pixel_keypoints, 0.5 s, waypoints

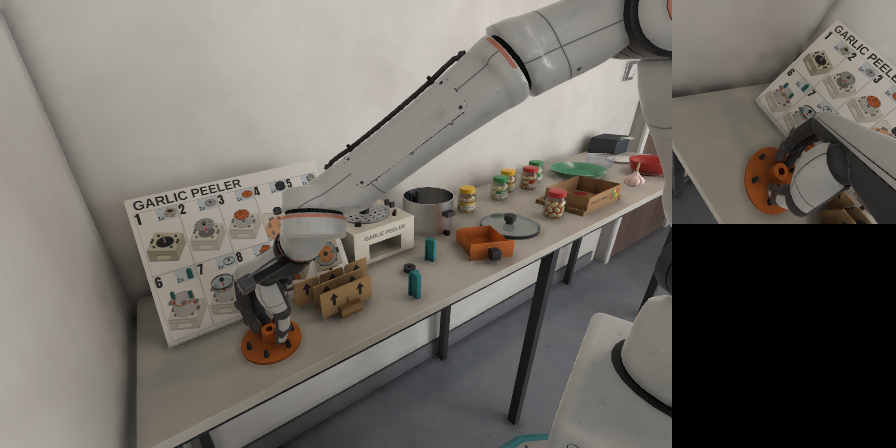R -126 196 620, 7 90 43, -76 -23 61, 38, tips 21 37 177, 34 96 178, 9 96 177, -14 57 94, -30 55 85. Base. Camera 463, -8 -90 -42

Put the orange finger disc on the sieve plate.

R422574500441660507426645493t500508500i500493500m500493501r500500499l500500500 B500500500
